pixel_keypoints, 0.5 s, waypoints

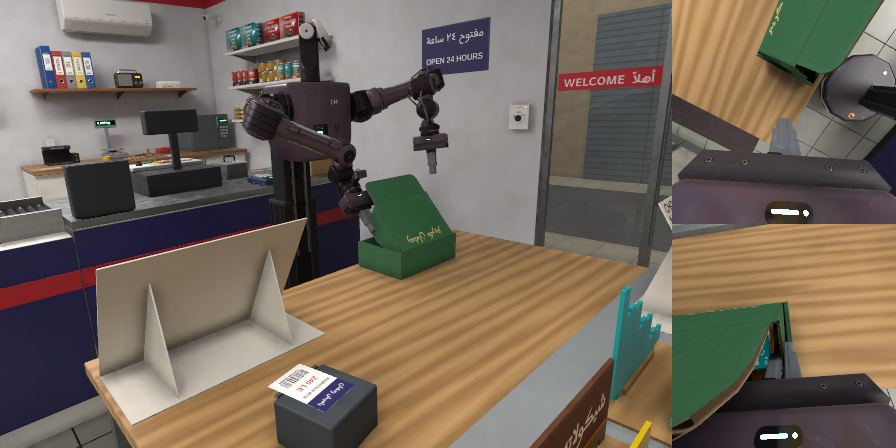R 113 12 1349, 47 83 -31, -77 21 -60, 2. L 335 -185 1532, 11 99 12, -89 4 46, 0. Base. Camera 493, -5 -97 -25

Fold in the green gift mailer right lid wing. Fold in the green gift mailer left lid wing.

R517457499541502504530508495 L573358428570413443577413434 B500500500
